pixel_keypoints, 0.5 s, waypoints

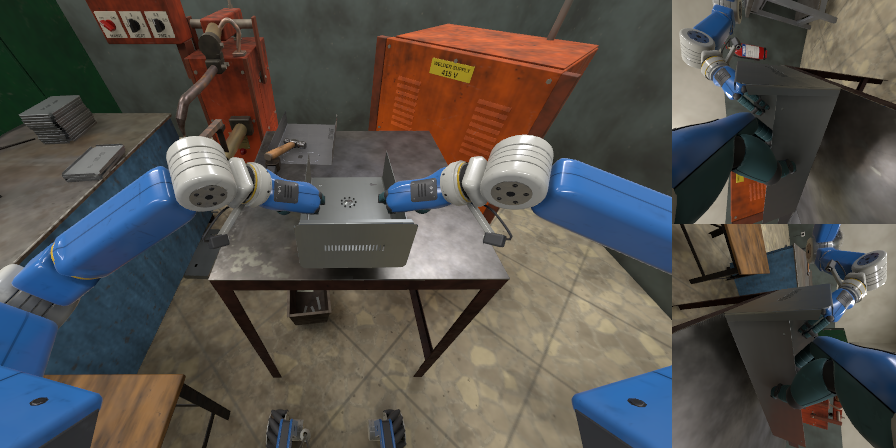R 123 -35 520, 0 7 100, -100 0 0, 0, tips 16 41 124, 22 51 126, 4 52 125. L -65 -33 519, 0 7 100, -100 0 0, 0, tips 15 -42 123, 21 -53 125, 5 -53 125. Base. Head 0 46. Camera 1223, 0 -70 -72

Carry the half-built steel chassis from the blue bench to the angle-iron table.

R574443661564460626555460626t502532484i496475486m501487492 L472445664473461628482461628t505471484i498522489m500513493 B500500500
